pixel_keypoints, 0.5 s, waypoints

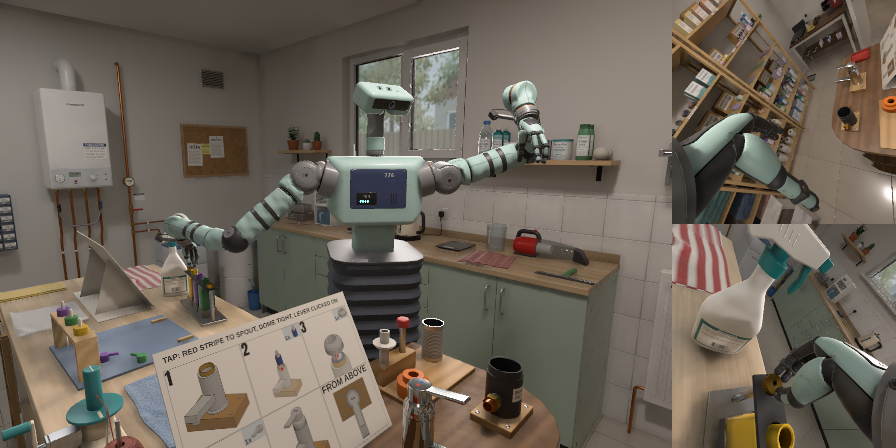R -570 161 1560, 1 99 16, 15 -16 97, 11, tips 3 30 102, 18 53 105, 4 52 105. L 524 -176 1076, 0 99 17, -9 -17 98, 81, tips 13 10 103, 18 -89 104, 3 -90 105. Base. Camera 571, -1 -99 -17

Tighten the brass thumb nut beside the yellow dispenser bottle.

R352516499351563495357558504t526487502i499506501m500506500 L694333500680401501701401501 B500500500
